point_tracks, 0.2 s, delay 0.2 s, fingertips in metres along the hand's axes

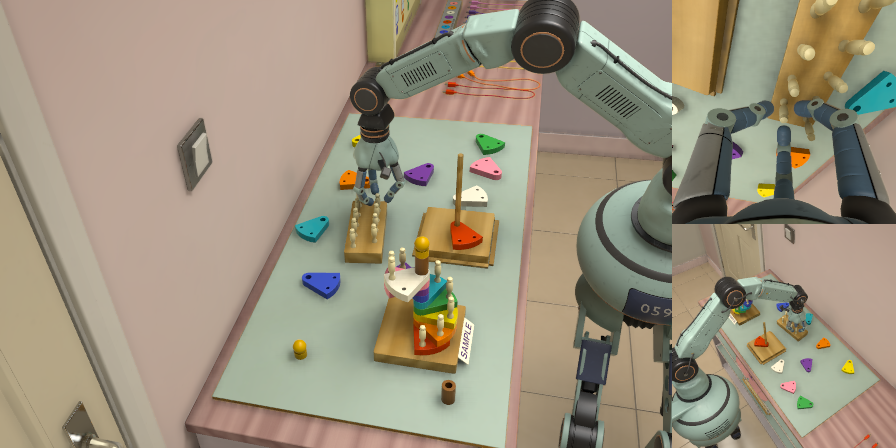R 90 -63 1521, 7 78 62, -94 -16 30, 29, tips 0 -22 147, 19 11 146, -20 11 146. Base. Camera 978, -7 -78 -62
0: (374.6, 147.1, 1.447)
1: (387.2, 195.6, 1.513)
2: (365.8, 192.4, 1.528)
3 thumb: (0.000, -0.022, 0.147)
4 index: (0.019, 0.011, 0.146)
5 middle: (-0.020, 0.011, 0.146)
base: (0.000, 0.000, 0.000)

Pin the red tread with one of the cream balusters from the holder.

0: (374.7, 151.6, 1.453)
1: (387.2, 199.7, 1.520)
2: (365.8, 196.4, 1.535)
3 thumb: (0.000, -0.023, 0.147)
4 index: (0.020, 0.011, 0.147)
5 middle: (-0.020, 0.012, 0.146)
